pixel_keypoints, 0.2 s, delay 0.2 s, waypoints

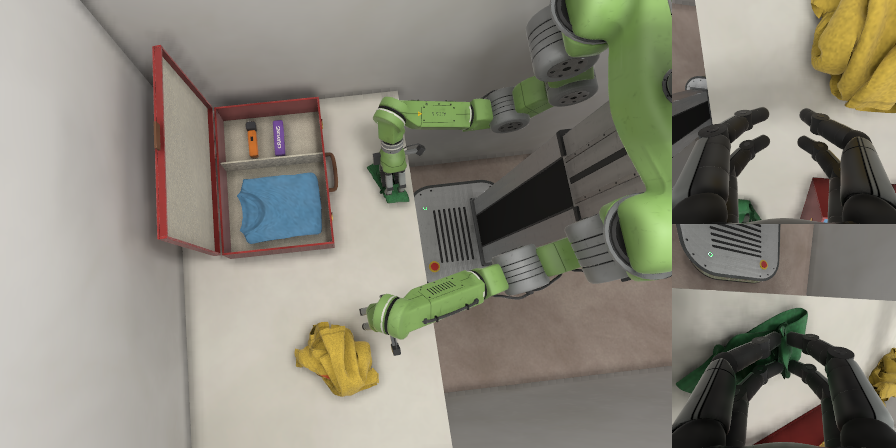R 166 -109 1268, 10 65 75, 17 73 -66, 3, tips 19 -9 145, 18 9 145, -18 10 146, -18 -9 145. L 120 236 1121, 1 20 98, -98 20 -3, 33, tips 18 25 147, 18 -25 147, -18 -25 147, -18 25 147. Base. Camera 1257, -1 -19 -98

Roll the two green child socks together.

R555396499553436503557449495t499492501i500509501m500508501r500490502 L550635500536636501553631500t500499500i500501500m500502500r500500500 B500500500
